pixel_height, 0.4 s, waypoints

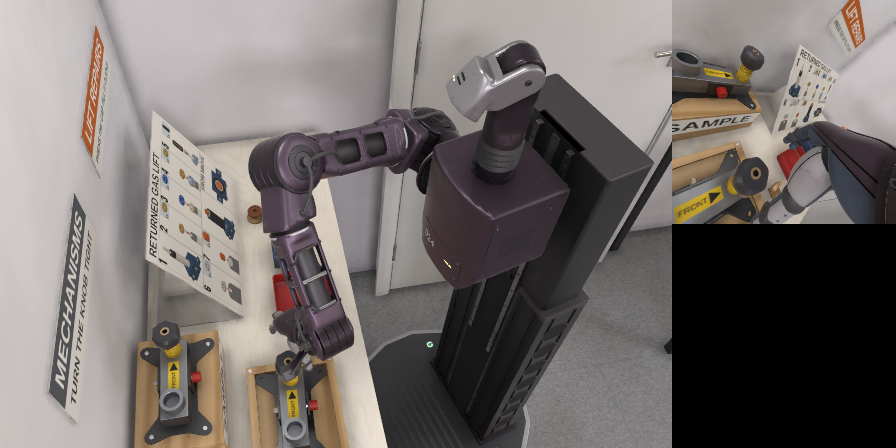R -86 1004 513, 0 100 1, -63 0 78, 81, tips 12 -11 103, 20 89 104, 5 90 105, -8 34 55, -18 32 50. Base. Camera 1190, 0 78 62, 100 1 0

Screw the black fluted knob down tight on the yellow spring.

R311328211500500500500t500499500i500500500m500501499l500500500 B500500500
